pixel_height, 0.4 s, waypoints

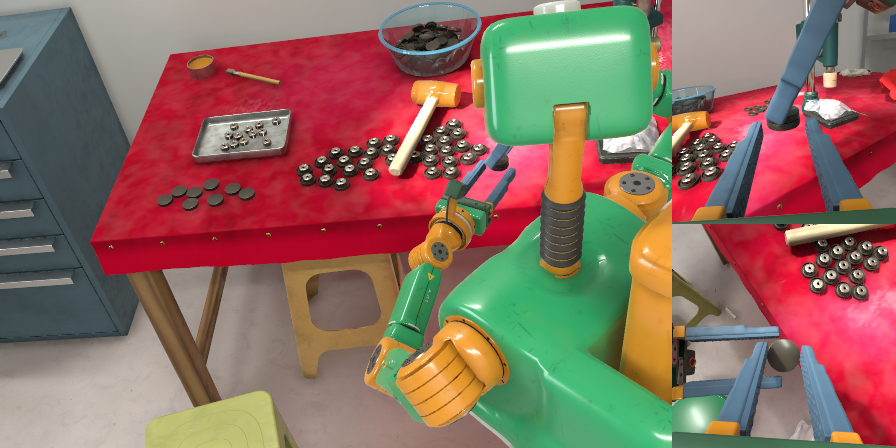R 146 805 1021, -36 87 34, 67 -1 74, 33. L 136 833 1011, 56 1 83, 83 0 -56, 42. Camera 960, -11 66 74, 99 16 0

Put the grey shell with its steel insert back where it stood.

R498153155500500500492 L496168127500500500499
